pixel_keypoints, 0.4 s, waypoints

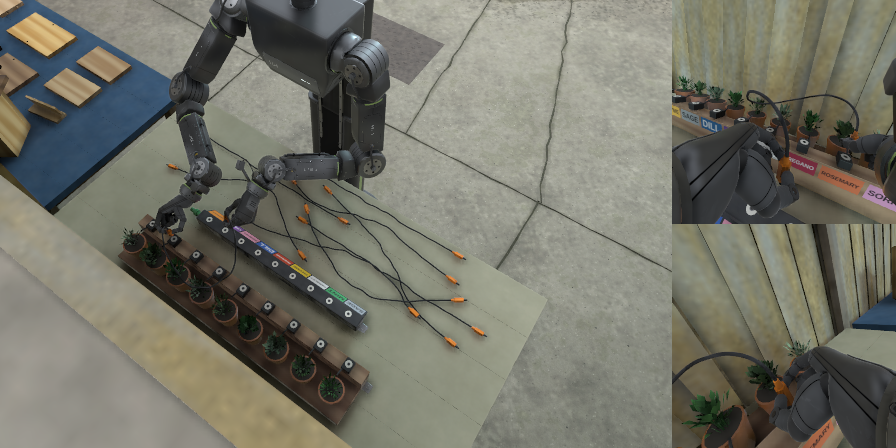R -463 31 1340, 0 100 -2, -100 0 -1, 2, tips 15 29 90, 17 49 92, 5 38 52, -9 36 46, -19 35 42. L -318 -10 1371, -79 41 46, -9 -82 57, 2, tips 15 -28 90, 17 -49 91, 5 -38 53, -9 -36 47, -18 -35 43. Base. Camera 1314, 0 -50 -87

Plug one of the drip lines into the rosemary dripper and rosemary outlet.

R334451499337515500333515500t501511494i501488493m500500501r500500501l500500500 L418467500389491498388496502t502488494i500509495m500500500r500501500l501501501 B500500500
